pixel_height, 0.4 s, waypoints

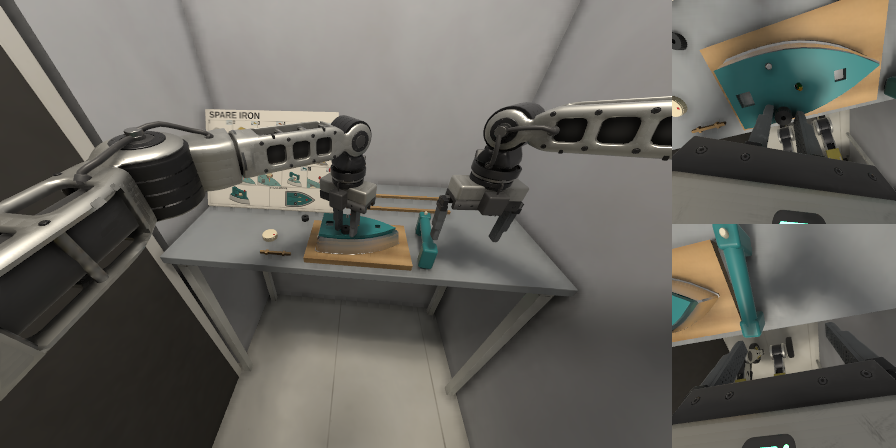R 265 299 351, 0 100 0, 100 0 -6, 110. L 24 330 410, 0 100 0, 82 0 -57, 30. Base. Camera 413, 0 61 79, 100 0 0

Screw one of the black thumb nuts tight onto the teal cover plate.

R464233113 L345227082500396500500
